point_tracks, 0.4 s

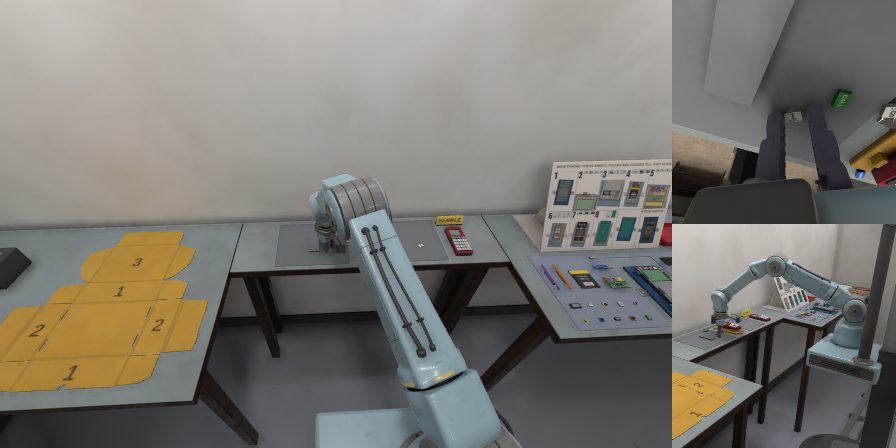R -29 81 963, 0 73 68, 75 -45 48, 19. Camera 1536, 0 -73 -68
0: (325.5, 220.9, 0.881)
1: (321.9, 249.8, 0.954)
2: (330.7, 244.2, 0.972)

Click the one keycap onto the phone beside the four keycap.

0: (325.8, 221.6, 0.885)
1: (323.0, 249.8, 0.959)
2: (330.1, 245.2, 0.974)
